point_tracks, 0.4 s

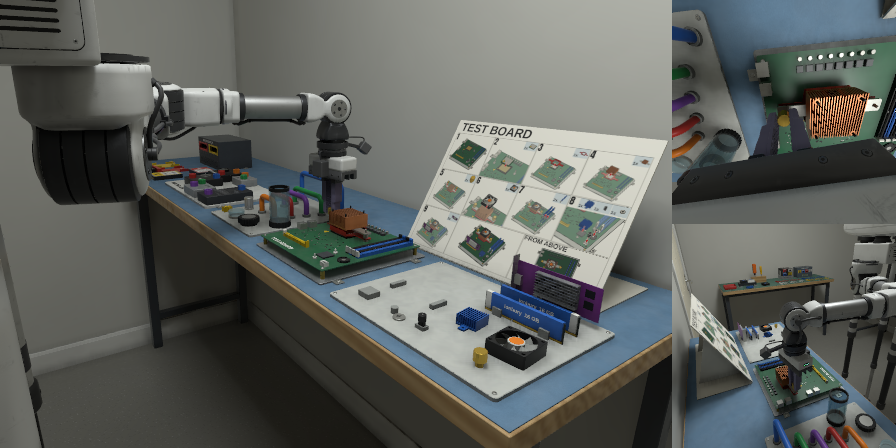R -10 -37 1124, -1 96 29, 68 22 -70, 16. Base. Camera 353, 1 -96 -29
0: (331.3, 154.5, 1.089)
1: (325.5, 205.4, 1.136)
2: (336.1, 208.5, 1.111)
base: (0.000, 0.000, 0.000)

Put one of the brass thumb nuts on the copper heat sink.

0: (331.2, 154.5, 1.089)
1: (323.4, 204.7, 1.142)
2: (338.3, 209.1, 1.106)
